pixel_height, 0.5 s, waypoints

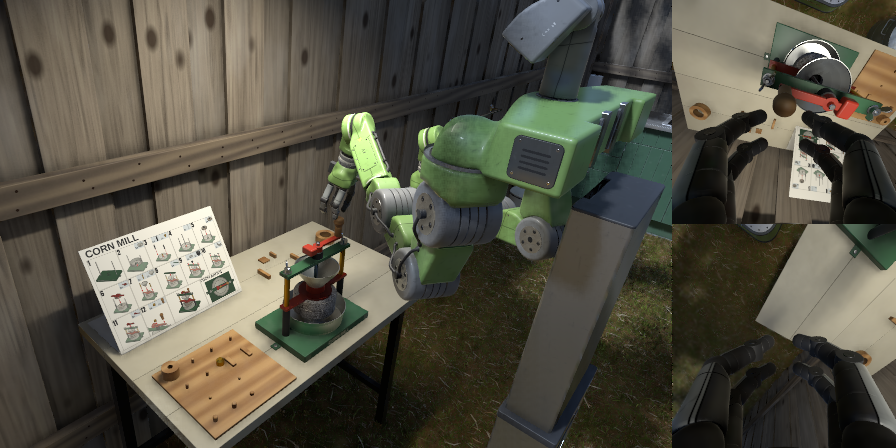R 321 642 1372, 2 99 14, -99 0 12, 19, tips 18 -18 146, 18 18 146, -18 18 146, -18 -18 146. L 38 579 1217, -18 98 10, -43 1 -90, 38, tips 18 27 147, 18 -27 147, -18 -27 146, -18 26 146. Base. Camera 932, 3 46 89, 100 -7 0

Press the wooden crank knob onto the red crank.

R419210290500500500501t500500500i500500500m500500500r500500500 L333216325500500500501t500500500i500499500m500500500r500500500 B500500500
